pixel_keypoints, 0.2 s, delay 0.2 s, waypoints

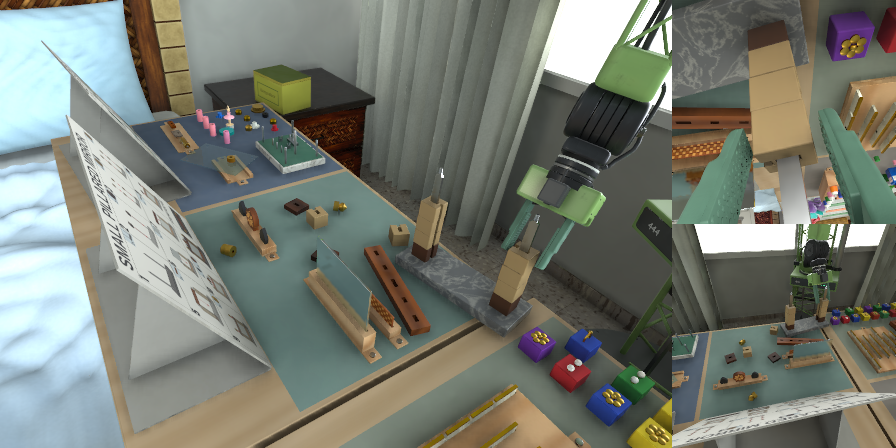R 304 54 713, -42 88 22, 66 47 -59, 49. Base. Camera 585, 4 -81 -59

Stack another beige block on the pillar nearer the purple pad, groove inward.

R730410512673493510712523511 B500500500
